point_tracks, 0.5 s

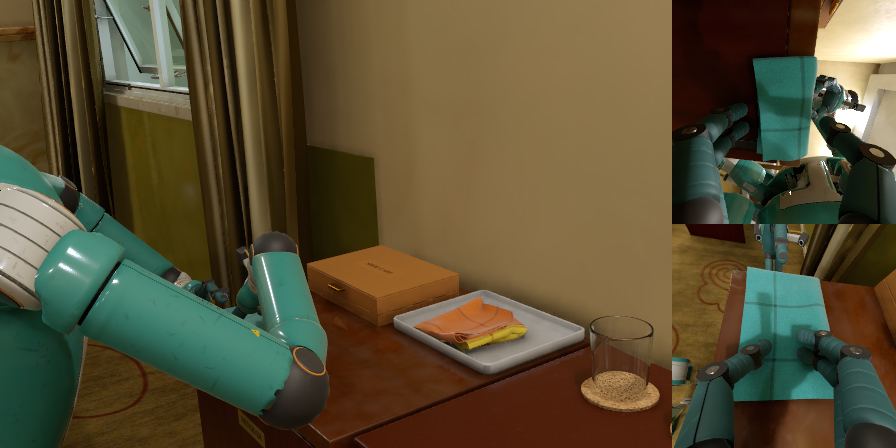R -142 167 1333, -21 51 83, 81 -38 44, 27, tips 0 -22 146, 12 21 147, -12 22 146. L -218 187 1474, 60 26 -76, -2 -94 -33, 79, tips 0 49 146, 12 -48 147, -12 -48 147. Base. Camera 520, -7 -96 -26
0: (262.8, 288.6, 1.233)
1: (242.0, 325.0, 1.322)
2: (265.1, 313.5, 1.343)
3: (0.000, -0.022, 0.146)
4: (0.012, 0.021, 0.147)
5: (-0.012, 0.022, 0.146)
10: (193.0, 299.4, 1.565)
11: (219.7, 296.5, 1.457)
12: (223.2, 343.2, 1.490)
13: (0.000, 0.049, 0.146)
14: (0.012, -0.048, 0.147)
15: (-0.012, -0.048, 0.147)
base: (0.000, 0.000, 0.000)

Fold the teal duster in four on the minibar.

0: (263.1, 291.6, 1.234)
1: (242.3, 327.8, 1.324)
2: (265.4, 316.2, 1.344)
4: (0.012, 0.022, 0.147)
5: (-0.012, 0.021, 0.146)
10: (192.9, 299.4, 1.565)
11: (219.7, 296.4, 1.457)
12: (223.2, 343.3, 1.490)
